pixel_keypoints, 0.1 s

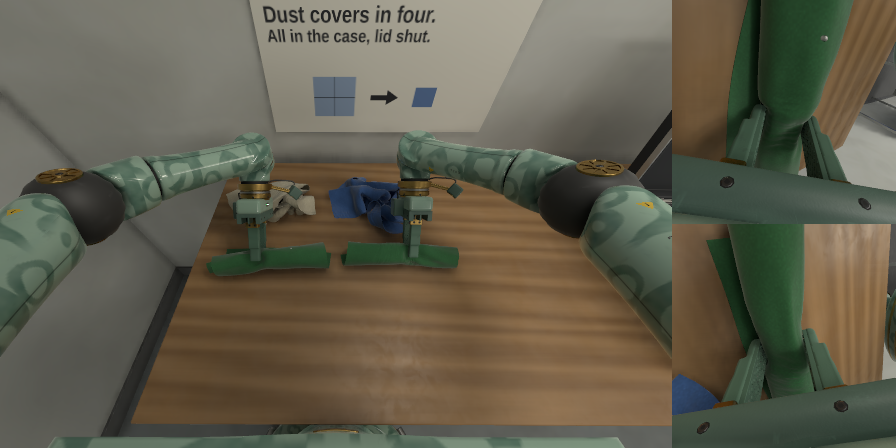R 167 56 574, -1 98 18, 0 18 -98, 36. L -172 63 565, 0 99 17, 1 17 -99, 35. Base. Head 0 52. Camera 517, 0 -62 -78

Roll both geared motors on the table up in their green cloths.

R576456502569532496575540508 L420461502420546510426537498 B500500500
